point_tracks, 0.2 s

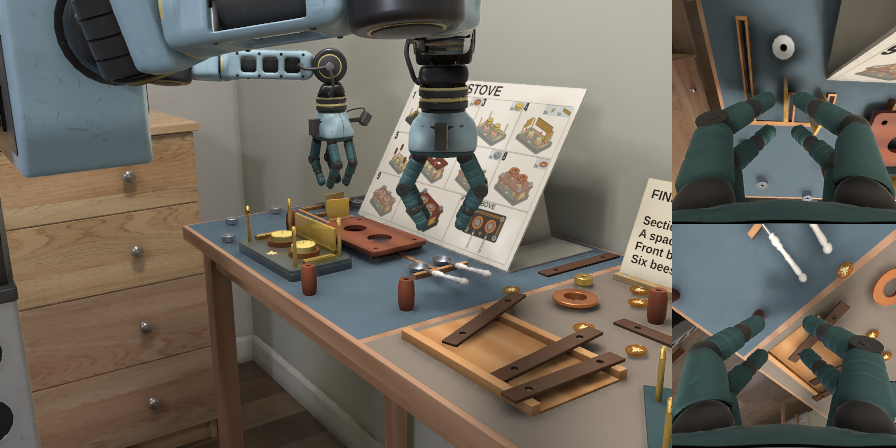R 135 -11 891, 3 96 27, 98 3 -20, 33, tips 19 -25 131, 19 25 131, -19 24 131, -19 -24 131. L -5 -90 1390, 3 96 27, 54 21 -82, 14, tips 19 15 131, 19 -15 131, -19 -16 131, -19 15 131. Base. Camera 1179, -3 -96 -27
0: (442.2, 120.1, 0.859)
1: (420.4, 214.0, 0.897)
2: (462.3, 214.9, 0.886)
3: (0.019, -0.025, 0.131)
4: (0.019, 0.025, 0.131)
5: (-0.019, 0.024, 0.131)
6: (-0.019, -0.024, 0.131)
10: (330.8, 117.3, 1.358)
11: (337.3, 179.3, 1.376)
12: (328.1, 176.5, 1.404)
13: (0.019, 0.015, 0.131)
14: (0.019, -0.015, 0.131)
15: (-0.019, -0.016, 0.131)
16: (-0.019, 0.015, 0.131)
base: (0.000, 0.000, 0.000)

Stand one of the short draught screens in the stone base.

0: (442.2, 120.1, 0.859)
1: (420.2, 213.9, 0.897)
2: (462.4, 214.9, 0.886)
5: (-0.019, 0.025, 0.131)
10: (330.9, 124.2, 1.361)
11: (337.5, 185.9, 1.379)
12: (328.2, 182.9, 1.408)
13: (0.019, 0.016, 0.130)
16: (-0.019, 0.016, 0.131)
